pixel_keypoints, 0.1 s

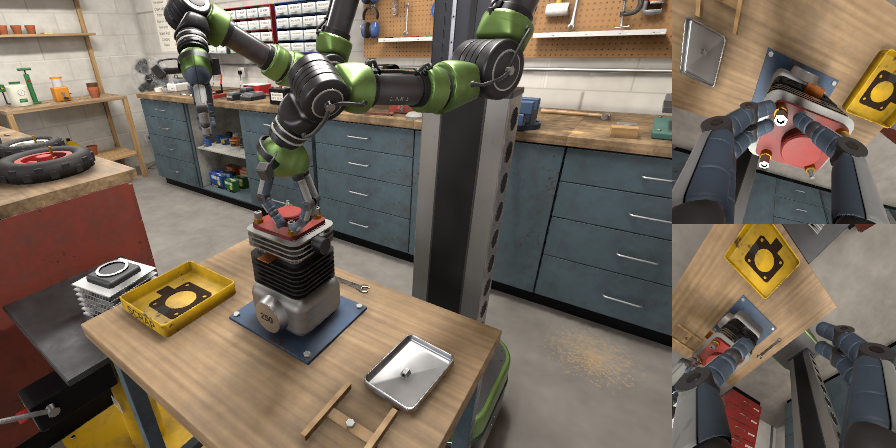R -275 -208 826, 4 90 44, -28 -41 87, 70, tips 0 -45 145, 12 43 147, -12 43 146. L -83 -6 690, 4 91 42, -94 -11 33, 19, tips 0 19 145, 12 -17 147, -12 -18 146. Base. Camera 549, -4 -90 -44

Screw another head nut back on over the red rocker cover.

R360263500371361496371348503t500500500i500500500m500500500 L446395499440493494464494505t500499500i500500500m500500500 B500500500
